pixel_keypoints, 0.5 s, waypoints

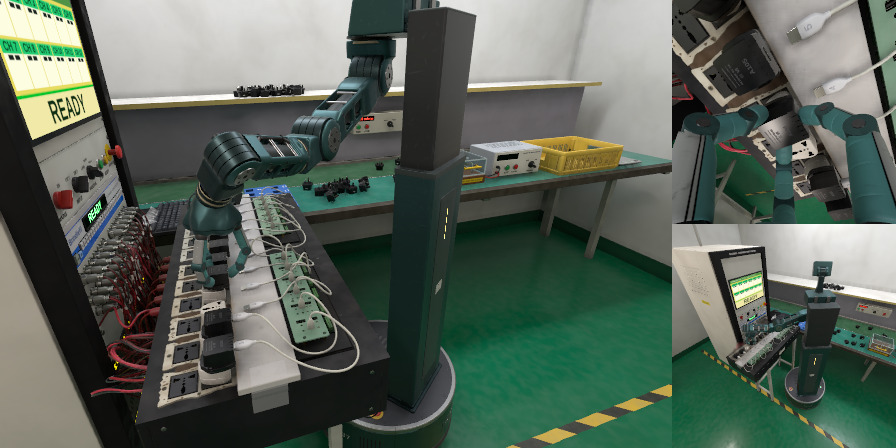R -226 91 678, -6 92 40, 75 31 -59, 36, tips 0 -26 151, 21 12 151, -24 14 151. Base. Camera 540, -2 -91 -41

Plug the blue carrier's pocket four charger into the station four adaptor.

R378498513377576506389589520t499528485i473485484m532474476 B500500500
